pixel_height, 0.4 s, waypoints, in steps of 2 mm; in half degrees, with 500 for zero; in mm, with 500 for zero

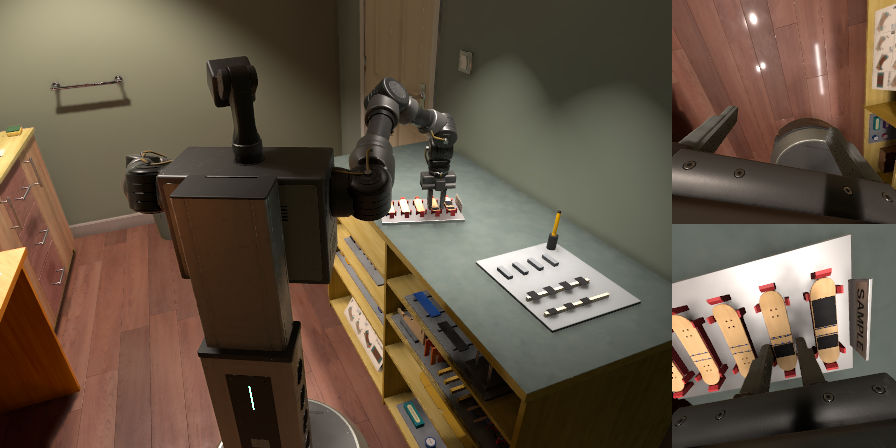R 316 762 1399, 0 100 0, 100 0 2, 30. L -461 916 1473, 0 100 0, 99 0 -11, 110. Camera 1650, -2 51 86, 100 4 0

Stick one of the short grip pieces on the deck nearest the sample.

R435203446 L223238367500500500500
